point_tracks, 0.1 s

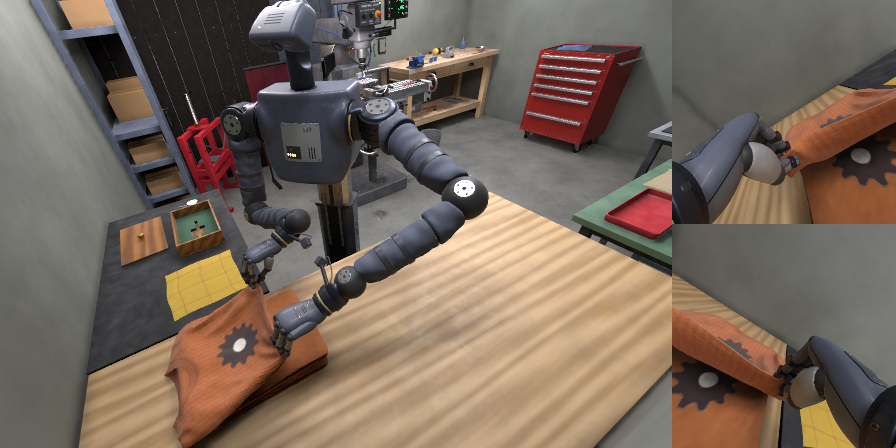R -237 172 871, -25 93 28, -82 -4 -58, 2, tips 7 33 124, 22 50 125, 3 51 128, -12 48 122, -27 49 109. L -130 276 710, -36 82 45, 82 4 58, 0, tips 24 -33 123, 21 -50 126, 4 -44 124, -13 -47 122, -28 -49 109. Base. Camera 1576, -10 -80 -59
0: (260.7, 244.8, 0.837)
1: (257.0, 282.1, 0.877)
2: (249.6, 282.6, 0.865)
3: (0.007, 0.033, 0.124)
4: (0.022, 0.050, 0.125)
5: (0.003, 0.051, 0.128)
6: (-0.012, 0.048, 0.122)
7: (-0.027, 0.049, 0.109)
10: (295.3, 304.5, 0.656)
11: (283.8, 339.0, 0.716)
12: (276.0, 340.5, 0.704)
13: (0.024, -0.033, 0.123)
14: (0.021, -0.050, 0.126)
15: (0.004, -0.044, 0.124)
16: (-0.013, -0.047, 0.122)
17: (-0.028, -0.049, 0.109)
base: (0.000, 0.000, 0.000)

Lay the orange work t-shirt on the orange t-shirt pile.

0: (265.4, 246.2, 0.849)
1: (261.7, 282.9, 0.889)
2: (255.0, 283.5, 0.877)
3: (0.021, 0.075, 0.102)
4: (0.018, 0.025, 0.113)
5: (0.005, 0.035, 0.118)
6: (-0.011, 0.041, 0.119)
7: (-0.028, 0.049, 0.109)
10: (301.0, 305.7, 0.667)
11: (289.7, 339.3, 0.727)
12: (282.1, 340.9, 0.716)
13: (0.021, -0.070, 0.104)
14: (0.018, -0.025, 0.113)
15: (0.005, -0.036, 0.119)
16: (-0.013, -0.048, 0.122)
